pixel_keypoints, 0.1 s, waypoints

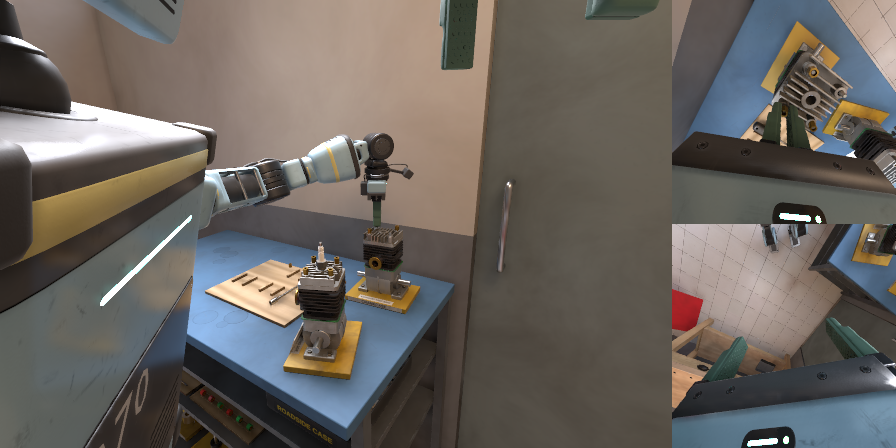R 94 -104 172, 4 95 30, -14 -29 95, 110. L 117 -8 932, 3 95 30, -16 30 -94, 9. Base. Camera 489, -4 -95 -30

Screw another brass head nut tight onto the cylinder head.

R709045501800132502617243501 L540433501539496506541494496 B500500500
